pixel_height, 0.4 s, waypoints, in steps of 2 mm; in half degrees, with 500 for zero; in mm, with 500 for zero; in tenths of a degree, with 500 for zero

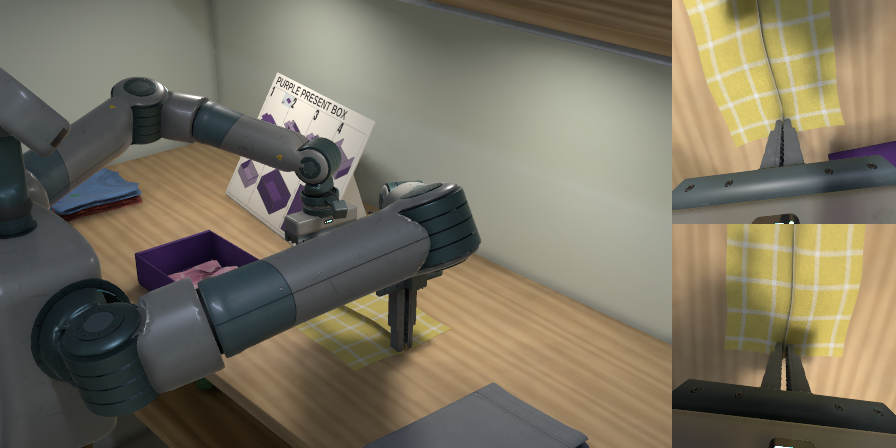R 81 940 1607, -3 100 4, 84 0 55, 7. L -47 940 1784, 3 100 -5, -84 0 -55, 2. Base. Camera 1754, -1 41 91, 100 3 0

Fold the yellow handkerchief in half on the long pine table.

R401341406500500500497 L326294406500500500499 B500500500
